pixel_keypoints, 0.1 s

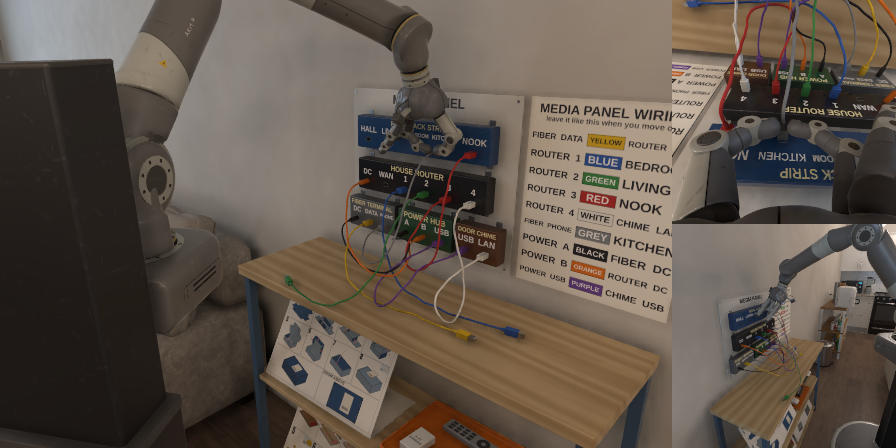R 222 -163 1188, 30 77 56, -71 -21 67, 8, tips 0 -17 159, 30 123 158, 0 14 160, -30 124 157. Base. Camera 582, -3 -95 -33

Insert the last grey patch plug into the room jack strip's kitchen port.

R586322503600392505593391501t500517489i500503497m500475483r500502499 B500500500
